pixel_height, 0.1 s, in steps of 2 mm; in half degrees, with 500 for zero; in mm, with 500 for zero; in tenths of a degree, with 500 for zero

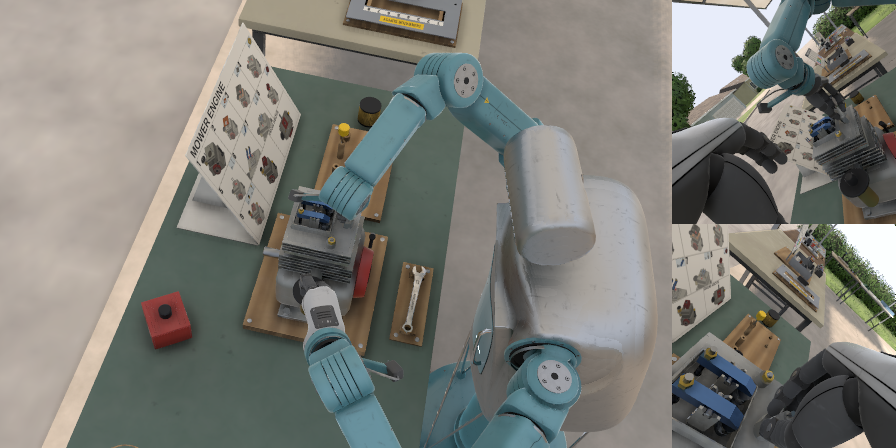R 121 1139 849, 0 100 0, 34 0 94, 6, tips 18 37 124, 21 56 124, 4 59 125. L 62 1042 565, -8 94 33, 22 34 -91, 82, tips 15 2 125, 21 -96 126, 4 -96 125. Base. Camera 2169, 7 81 58, 100 -9 0

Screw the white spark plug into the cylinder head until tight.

R346213515500445500507t499496500i500503500m500502500 L316319564t500500500i500500500m500499500 B500500500
